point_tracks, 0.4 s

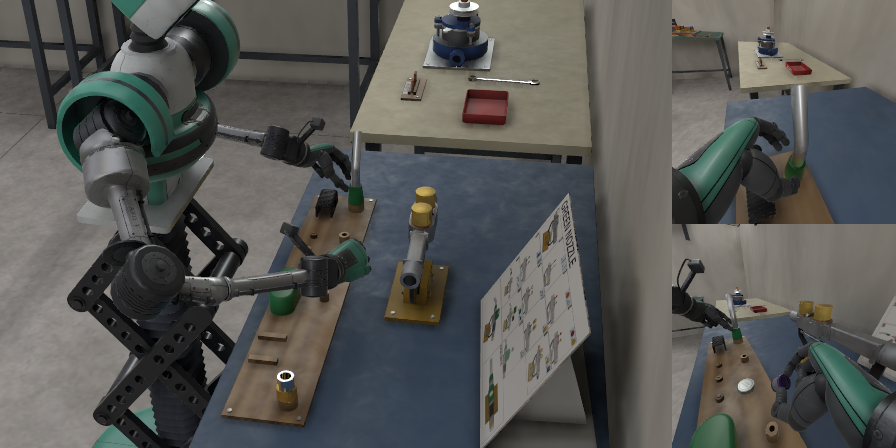R 6 80 1920, -15 27 95, 80 -52 28, 8, tips 18 30 107, 18 63 108, 6 44 64, -10 41 57, -22 41 52. L 25 -103 2217, 65 70 29, -20 53 -82, 48, tips 15 -16 124, 23 -79 126, 6 -78 125, -10 -40 66, -21 -39 60. Base. Camera 1969, -3 -85 -53
0: (347.9, 248.1, 1.806)
1: (332.5, 266.6, 1.916)
2: (343.8, 259.1, 1.924)
3: (0.018, 0.030, 0.107)
4: (0.018, 0.063, 0.108)
5: (0.006, 0.044, 0.064)
6: (-0.010, 0.041, 0.057)
7: (-0.022, 0.041, 0.052)
10: (311.9, 141.4, 2.182)
11: (342.9, 186.0, 2.189)
12: (348.6, 171.8, 2.245)
13: (0.015, -0.016, 0.124)
14: (0.023, -0.079, 0.126)
15: (0.006, -0.078, 0.125)
16: (-0.010, -0.040, 0.066)
17: (-0.021, -0.039, 0.060)
base: (0.000, 0.000, 0.000)

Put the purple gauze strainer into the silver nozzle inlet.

0: (366.0, 294.1, 1.702)
1: (354.8, 284.1, 1.821)
2: (364.8, 281.0, 1.822)
3: (0.017, 0.032, 0.105)
4: (0.018, 0.057, 0.106)
5: (0.006, 0.045, 0.063)
6: (-0.010, 0.043, 0.055)
7: (-0.021, 0.041, 0.052)
10: (312.2, 141.4, 2.182)
11: (343.2, 186.1, 2.189)
12: (348.8, 171.8, 2.245)
13: (0.015, -0.015, 0.124)
15: (0.006, -0.079, 0.125)
16: (-0.010, -0.041, 0.066)
17: (-0.021, -0.039, 0.059)
